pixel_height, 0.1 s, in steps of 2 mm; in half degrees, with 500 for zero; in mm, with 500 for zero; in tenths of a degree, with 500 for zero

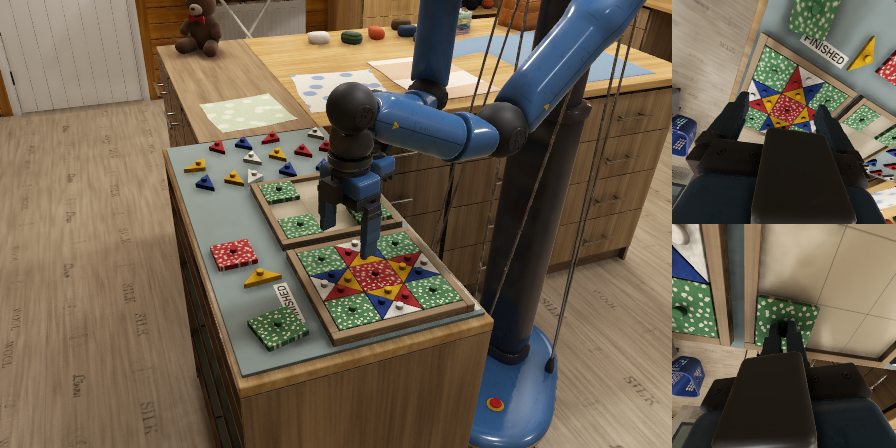R 84 682 1154, 0 100 0, -68 0 73, 12. L 29 558 842, 0 100 0, -63 0 78, 94. Base. Camera 1610, 1 54 84, 100 -2 0

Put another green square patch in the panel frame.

R369205462500500500488 L347234526 B500500500
